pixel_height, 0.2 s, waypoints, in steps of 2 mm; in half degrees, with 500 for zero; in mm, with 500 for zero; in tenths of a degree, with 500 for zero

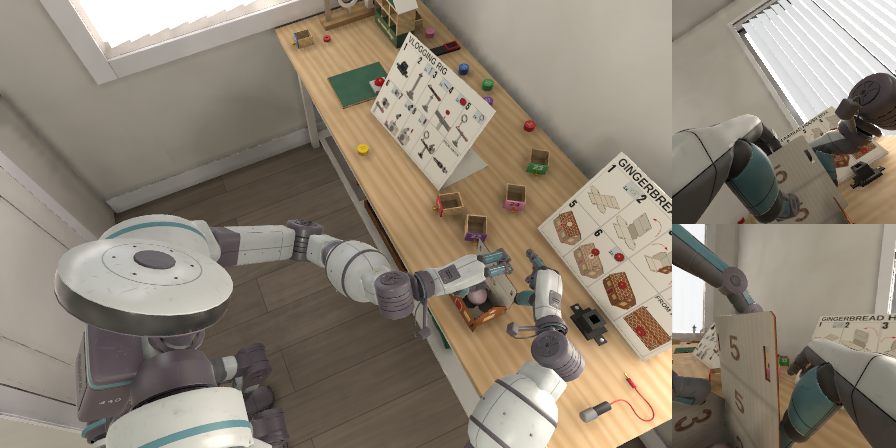R 380 1072 477, -23 73 64, 53 -46 71, 78, tips 21 -9 153, 21 125 154, 9 54 93. L 289 984 439, 72 64 25, -61 77 -21, 56, tips 21 -20 153, 30 -96 155, 6 -96 154. Base. Camera 1915, -7 85 52, 100 9 0

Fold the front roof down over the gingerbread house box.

R517275422500500500499t500500500i500500500m500500501 L483280462500500501501t500501500i500501500m500500500 B500500500
